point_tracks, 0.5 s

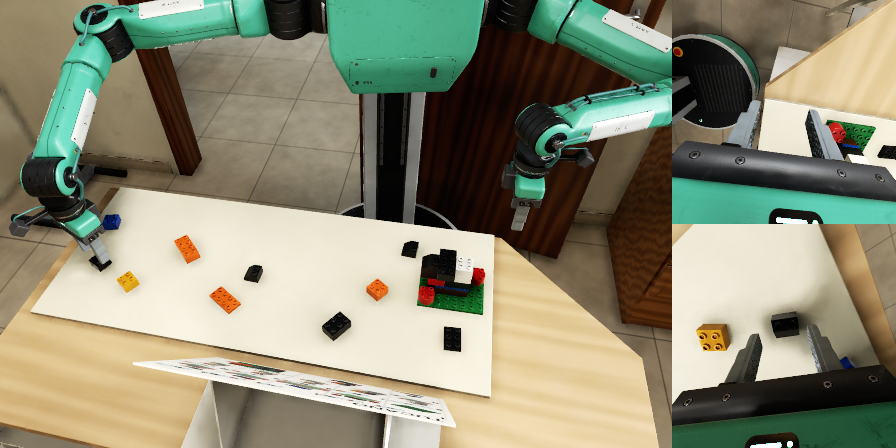R -516 58 1099, 5 69 73, -81 -40 43, 52. L 366 -21 1042, 5 68 73, -21 72 -66, 52. Base. Camera 877, -5 -68 -73
0: (69.0, 210.5, 1.012)
1: (103.6, 257.2, 1.084)
2: (83.0, 243.1, 1.115)
10: (529.7, 167.5, 0.954)
11: (516.7, 225.6, 1.018)
12: (515.9, 200.5, 1.065)
base: (0.000, 0.000, 0.000)

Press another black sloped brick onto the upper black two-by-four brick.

0: (66.6, 210.8, 1.012)
1: (101.2, 257.4, 1.084)
2: (80.9, 243.0, 1.115)
10: (529.8, 167.5, 0.954)
11: (516.7, 225.5, 1.018)
12: (515.9, 200.5, 1.065)
